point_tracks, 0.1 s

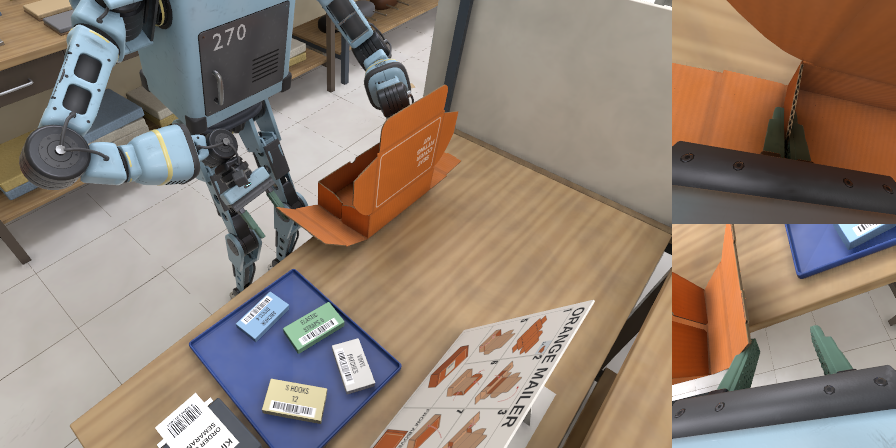R -147 -1 1030, 54 80 27, -72 60 -35, 62. L 216 -133 1192, 35 86 38, -69 51 -51, 3. Base. Camera 1582, 0 -69 -73
0: (240.3, 180.1, 0.997)
1: (284.6, 212.3, 1.044)
2: (257.6, 233.6, 1.015)
10: (402.5, 131.4, 1.146)
11: (413.2, 175.2, 1.186)
12: (418.3, 171.4, 1.197)
base: (0.000, 0.000, 0.000)

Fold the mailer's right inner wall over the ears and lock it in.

0: (246.5, 166.0, 0.984)
1: (291.5, 198.5, 1.032)
2: (265.1, 220.2, 1.001)
10: (400.6, 133.9, 1.154)
11: (412.3, 177.0, 1.193)
12: (416.8, 173.6, 1.203)
